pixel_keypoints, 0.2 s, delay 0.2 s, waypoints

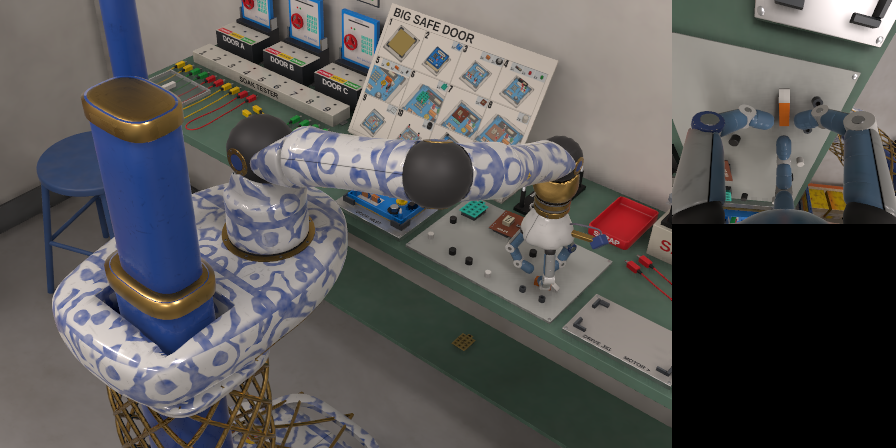R 365 92 1571, 2 79 61, -88 30 -36, 26, tips 0 -21 133, 18 10 133, -18 10 133. Base. Camera 1061, -2 -79 -61

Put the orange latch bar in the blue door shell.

R709501502709574501693584503t500505500i495497500m505497500 B500500500
